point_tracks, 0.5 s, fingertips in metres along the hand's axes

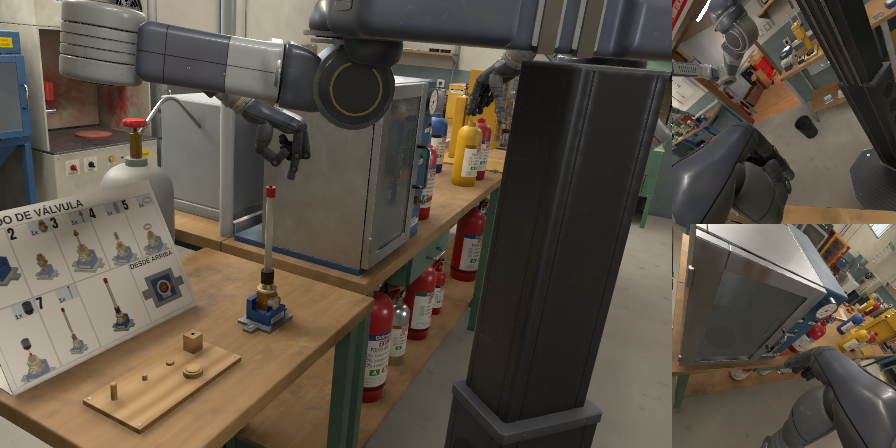R 354 -260 1301, -8 95 32, -36 -32 88, 96, tips 15 -12 123, 21 106 124, 4 106 125, -13 107 122, -28 104 102. L -81 -90 971, 13 94 31, -99 11 9, 0, tips 21 -44 81, 17 -48 124, 6 -43 75, -10 -40 66, -22 -38 60. Base. Camera 596, 8 -94 -32
0: (492.9, 60.6, 1.263)
1: (499.6, 116.9, 1.250)
2: (470.4, 109.7, 1.352)
3 thumb: (0.015, -0.012, 0.123)
4 index: (0.021, 0.106, 0.124)
5 middle: (0.004, 0.106, 0.125)
6 ring: (-0.013, 0.107, 0.122)
7 little: (-0.028, 0.104, 0.102)
10: (278.0, 103.5, 0.934)
11: (283.6, 172.6, 0.972)
12: (294.7, 171.3, 0.970)
13 thumb: (0.021, -0.044, 0.081)
14 index: (0.017, -0.048, 0.124)
15 middle: (0.006, -0.043, 0.075)
16 ring: (-0.010, -0.040, 0.066)
17 little: (-0.022, -0.038, 0.060)
base: (0.000, 0.000, 0.000)

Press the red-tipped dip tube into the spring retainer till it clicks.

done
